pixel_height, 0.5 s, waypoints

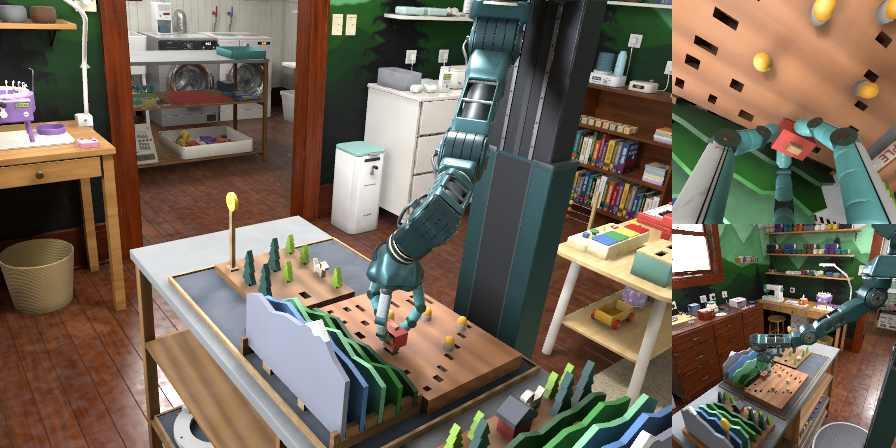R 132 561 880, 0 100 0, 59 0 -81, 24, tips 0 -15 151, 20 11 153, -21 12 153. Base. Camera 645, 3 39 92, 100 -6 0

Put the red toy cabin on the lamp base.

R388329076498502498486t500509495i475490487m523488488 B500500500
